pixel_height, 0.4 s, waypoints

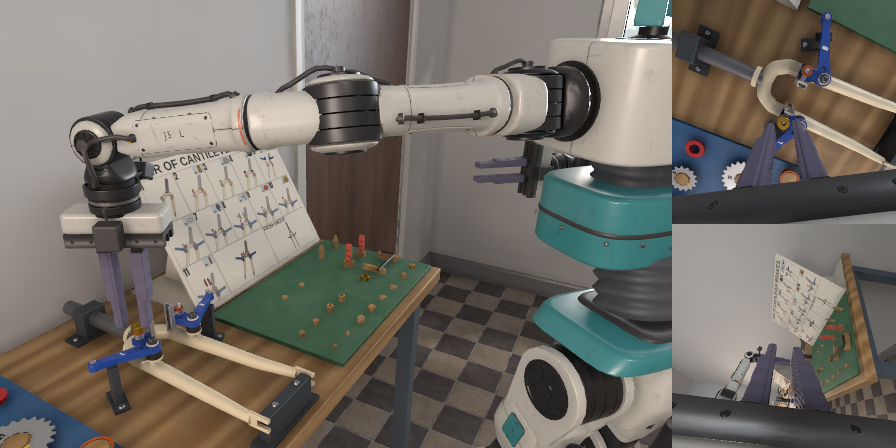R 338 315 1124, -97 0 -23, 0 100 0, 22. L -286 395 624, 0 100 0, 100 0 4, 24. Base. Camera 513, 0 37 93, 100 -1 0

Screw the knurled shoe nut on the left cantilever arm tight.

R480171198500500500500 L135323104500500500500
